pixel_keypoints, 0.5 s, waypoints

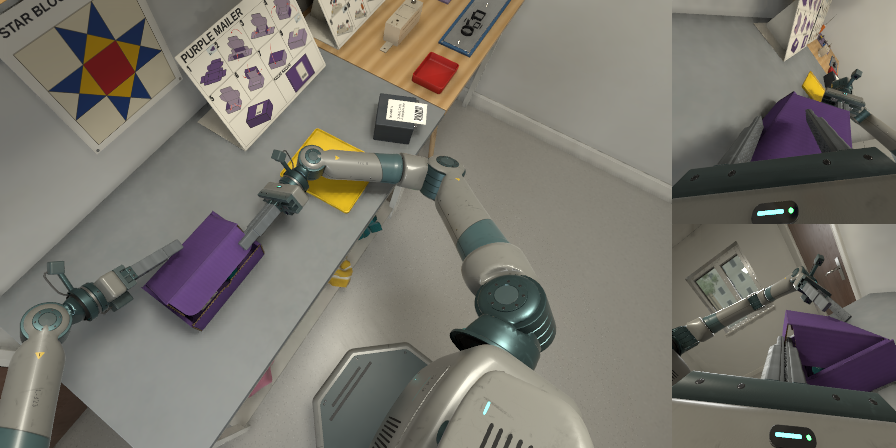R -207 42 825, -56 75 -35, -66 -16 74, 2. L -386 66 840, 48 -45 75, 68 -35 -64, 80. Base. Camera 911, 1 -41 -91

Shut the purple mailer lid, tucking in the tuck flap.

R441467497409525500407524495 L285586506 B500500500
